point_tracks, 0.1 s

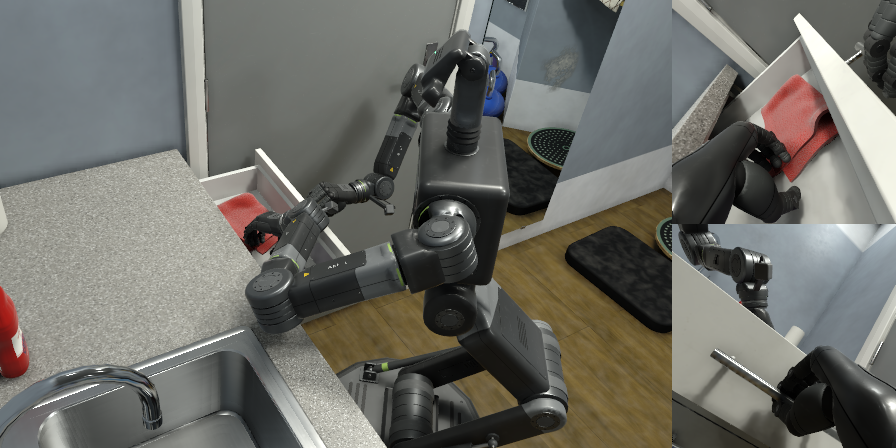R -64 -15 1781, -75 66 0, -41 -47 -78, 0, tips 15 38 123, 20 46 123, 4 44 121, -12 46 121, -28 53 110. L -172 55 1690, -27 71 65, 67 62 -41, 33, tips 16 -25 123, 21 -72 125, 4 -73 125, -12 -75 122, -28 -77 109. Base. Camera 1920, 9 -77 -64
0: (344.7, 187.1, 1.782)
1: (312.4, 219.1, 1.789)
2: (309.0, 215.5, 1.773)
3: (0.015, 0.038, 0.123)
4: (0.020, 0.046, 0.123)
5: (0.004, 0.044, 0.121)
6: (-0.012, 0.046, 0.121)
7: (-0.028, 0.053, 0.110)
10: (276.6, 210.4, 1.613)
11: (272.9, 251.9, 1.680)
12: (259.7, 238.5, 1.701)
13: (0.016, -0.025, 0.123)
14: (0.021, -0.072, 0.125)
15: (0.004, -0.073, 0.125)
16: (-0.012, -0.075, 0.122)
17: (-0.028, -0.077, 0.109)
base: (0.000, 0.000, 0.000)

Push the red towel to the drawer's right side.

0: (345.1, 184.8, 1.779)
1: (312.6, 216.8, 1.786)
2: (309.3, 213.2, 1.770)
3: (0.021, 0.078, 0.100)
4: (0.019, 0.030, 0.113)
5: (0.005, 0.043, 0.119)
6: (-0.011, 0.044, 0.120)
7: (-0.026, 0.048, 0.108)
10: (276.5, 212.6, 1.618)
11: (272.5, 253.7, 1.685)
12: (259.5, 240.5, 1.706)
13: (0.015, -0.024, 0.125)
14: (0.021, -0.069, 0.126)
15: (0.004, -0.071, 0.125)
16: (-0.012, -0.070, 0.122)
17: (-0.028, -0.073, 0.109)
